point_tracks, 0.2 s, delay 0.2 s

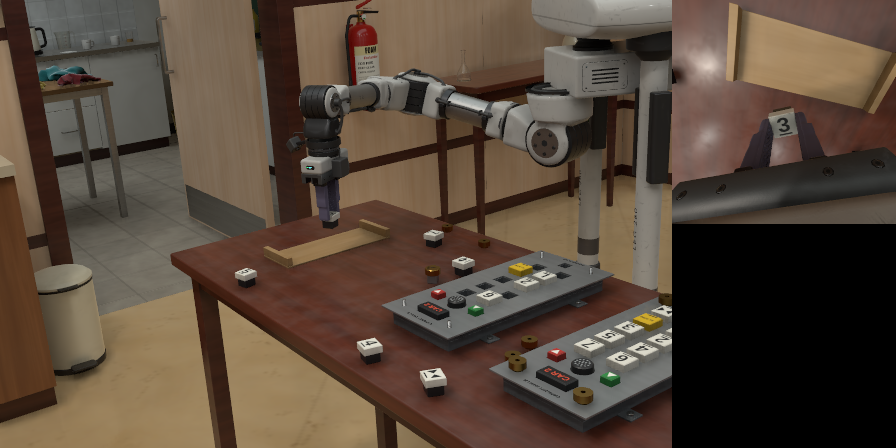R -13 -25 1676, 8 95 31, 49 -31 81, 29. Base. Camera 585, -8 -95 -30
0: (323.4, 153.0, 1.639)
1: (322.3, 214.4, 1.656)
2: (334.4, 207.3, 1.696)
base: (0.000, 0.000, 0.000)

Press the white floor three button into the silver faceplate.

0: (372.0, 159.3, 1.559)
1: (375.0, 223.4, 1.575)
2: (377.7, 216.3, 1.616)
